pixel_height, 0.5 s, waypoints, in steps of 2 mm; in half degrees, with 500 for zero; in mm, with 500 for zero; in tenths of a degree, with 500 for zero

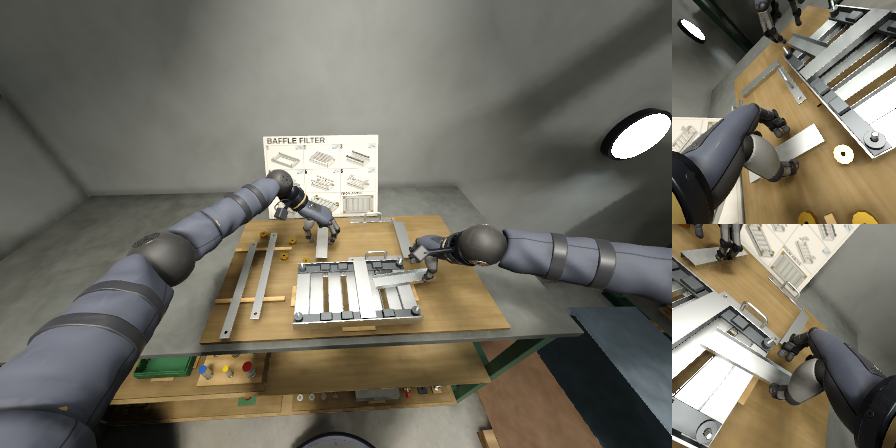R 226 481 379, 0 100 1, -16 -1 99, 45, tips 15 17 125, 24 76 126, 6 77 126, -10 40 66, -21 39 60. L -47 502 510, 0 100 0, -100 0 -1, 45, tips 15 -17 124, 24 -76 125, 6 -76 125, -9 -41 66, -21 -39 60. Base. Camera 1404, 0 65 76, 100 0 0

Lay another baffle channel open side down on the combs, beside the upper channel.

R417273447500500500499t500500500i500500500m500500500r500500501l500500500 L320238451500500500499t500500500i500500500m500500500r500500499l500500500 B500500500
